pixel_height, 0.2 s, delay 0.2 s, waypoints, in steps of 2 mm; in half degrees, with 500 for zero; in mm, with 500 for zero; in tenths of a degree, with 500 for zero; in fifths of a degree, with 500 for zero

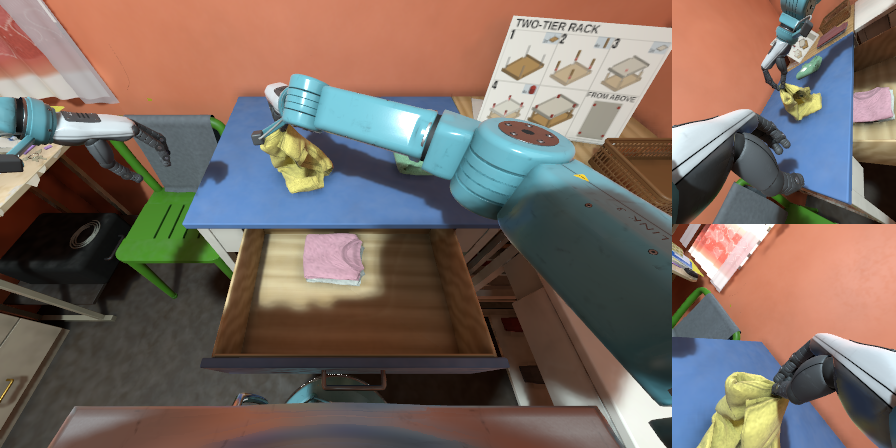R -129 332 517, -17 91 39, -37 -42 83, 0, tips 14 41 124, 19 54 125, 5 55 125. L -370 331 369, 10 99 10, -70 14 -70, 42, tips 15 -18 124, 21 -75 126, 4 -76 125. Base. Head 0 55. Camera 1275, 0 82 57, 100 0 0

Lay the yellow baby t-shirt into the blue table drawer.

R281153445500506500500t503516494i501491497m500494498 L149167472500500500499t500500500i500500500m500500500 B500500500 E496499
